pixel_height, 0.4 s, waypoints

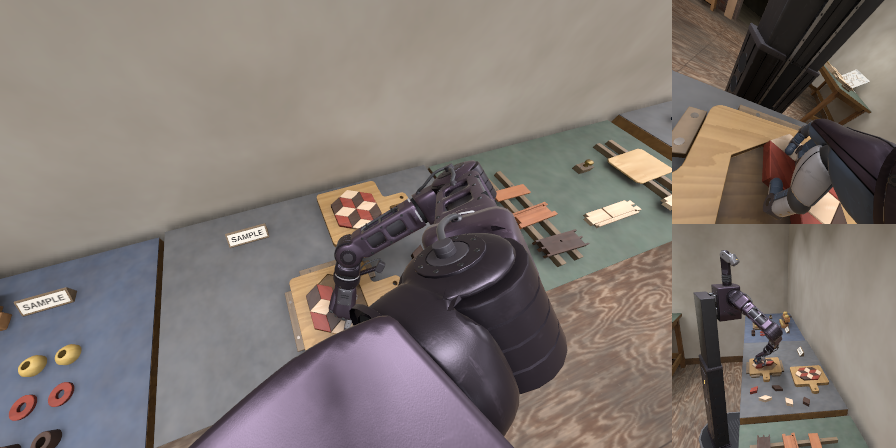R 33 676 146, 5 100 -1, -18 0 -98, 21, tips 14 15 91, 14 61 92, 5 37 53, -9 36 47, -18 35 43. Base. Head -40 57. Camera 704, 0 84 54, 100 0 0

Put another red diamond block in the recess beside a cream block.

R347311037500500500511t499493500i499509500m500500504r500499502l500500502 B500500500 E500500
